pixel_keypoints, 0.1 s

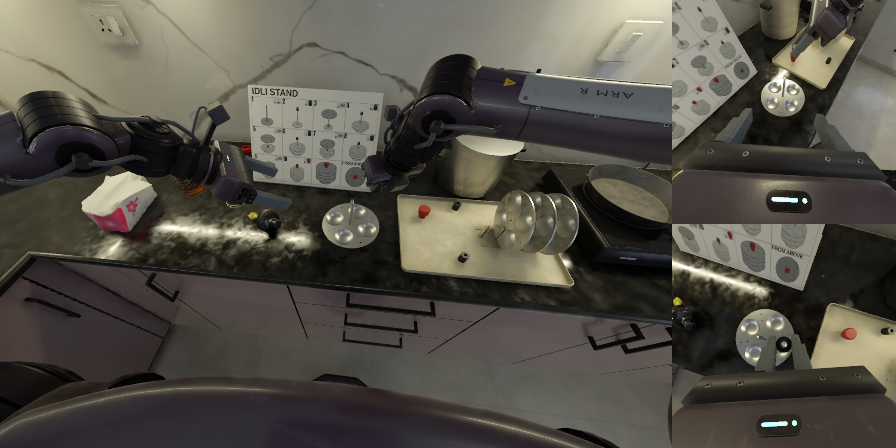R 101 -95 572, -12 19 98, 96 -23 16, 21. L -118 -76 483, 70 15 70, 40 72 -56, 90. Base. Head 6 52. Camera 1448, 0 -62 -79

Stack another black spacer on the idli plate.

R539408508519442507526439503 L378414501 B500500500
